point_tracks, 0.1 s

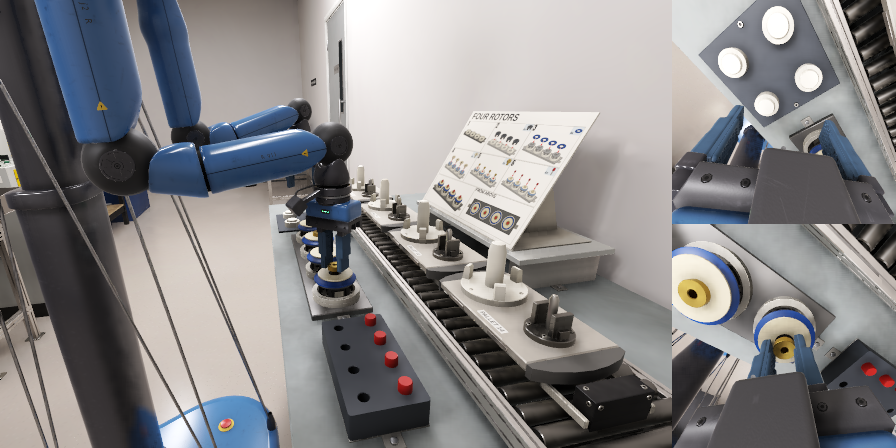R -2 73 688, 3 95 31, 83 15 -53, 26. L -103 -124 1132, 3 95 31, 84 15 -53, 94. Base. Camera 322, -3 -95 -31
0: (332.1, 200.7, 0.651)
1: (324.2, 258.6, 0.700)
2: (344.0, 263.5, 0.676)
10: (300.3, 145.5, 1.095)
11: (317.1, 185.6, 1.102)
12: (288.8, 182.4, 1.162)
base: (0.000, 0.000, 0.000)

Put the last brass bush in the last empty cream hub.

0: (332.1, 203.9, 0.652)
1: (326.9, 262.1, 0.699)
2: (341.5, 265.7, 0.681)
10: (300.3, 145.5, 1.095)
11: (317.2, 185.6, 1.102)
12: (288.8, 182.4, 1.162)
